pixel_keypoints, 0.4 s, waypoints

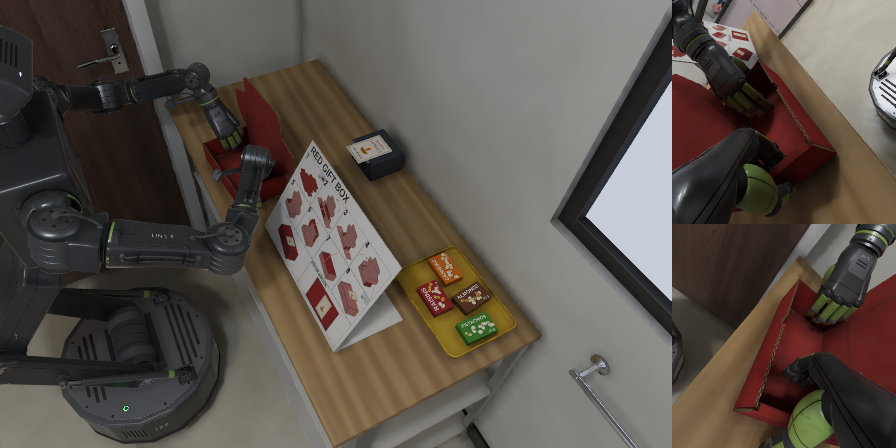R -234 -88 1530, 8 69 72, -38 -65 66, 85, tips 14 -3 125, 21 97 126, 3 96 126, -12 97 121, -28 97 106. L -334 -245 1632, 6 42 90, -56 -74 38, 5, tips 16 -39 123, 21 -58 124, 4 -59 124, -12 -59 120, -28 -59 109. Base. Camera 1188, 3 -61 -79

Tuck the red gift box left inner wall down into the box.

R410407505423472504415443502t500500500i499497501m500500500r500500500l500500500 L374351510394378507396382508t500492498i499505498m500505498r500502499l500501500 B500500500
